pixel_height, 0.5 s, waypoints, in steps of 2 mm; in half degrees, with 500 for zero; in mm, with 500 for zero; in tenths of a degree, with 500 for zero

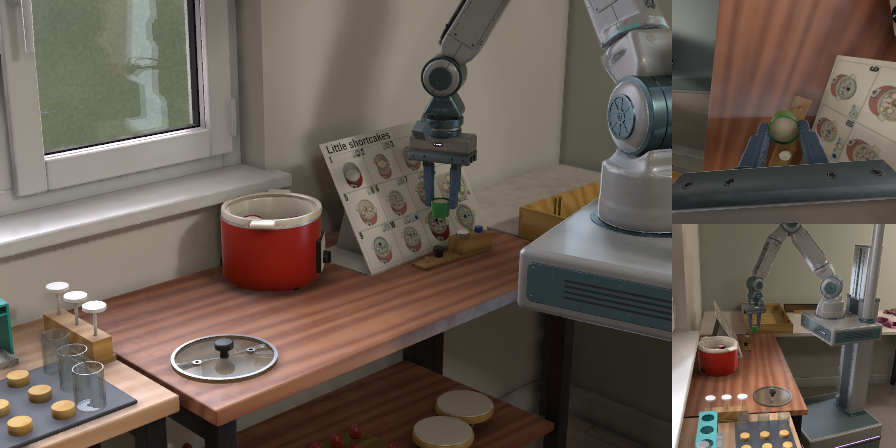R 185 526 1773, 0 100 0, -90 0 43, 34. Base. Camera 1343, 0 31 95, 100 1 0

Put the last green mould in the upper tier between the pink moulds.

R333177429500474501498 B500500500
